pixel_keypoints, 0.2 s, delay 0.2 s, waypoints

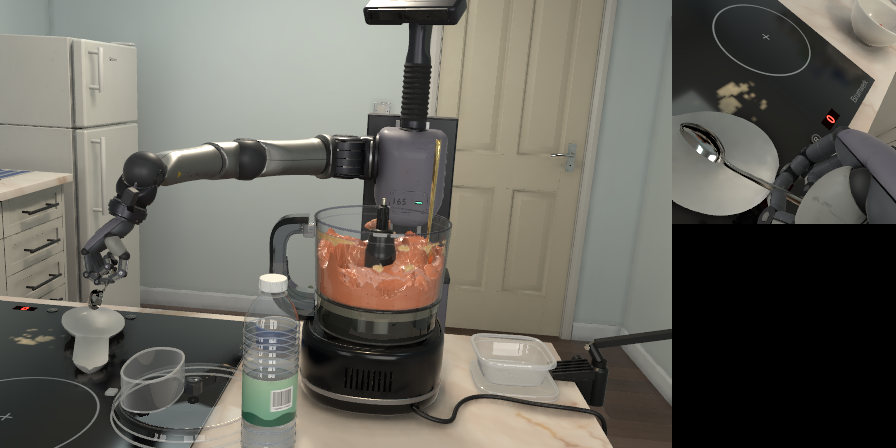R -380 103 1071, 24 97 -9, -97 25 6, 0, tips 15 31 90, 16 42 91, 5 37 53, -8 37 47. Camera 408, 5 -98 -21

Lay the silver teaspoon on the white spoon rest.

R258500503t501507497i501494496m500500500r500500500
